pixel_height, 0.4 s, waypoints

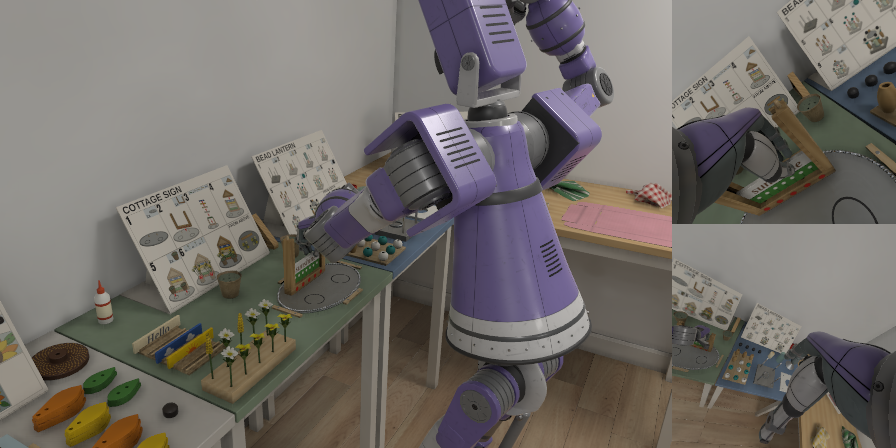R 370 211 1530, 0 100 0, -68 0 73, 96, tips 15 -12 123, 21 106 124, 4 106 125, -13 107 122. L -66 710 1495, -10 99 6, 85 12 -51, 9, tips 14 -34 125, 21 -58 126, 4 -58 125, -10 -40 66. Base. Camera 799, 0 39 92, 100 0 0

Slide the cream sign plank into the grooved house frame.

R480066588 L304218192500500500504t500503499i502497500m502498500r500500500
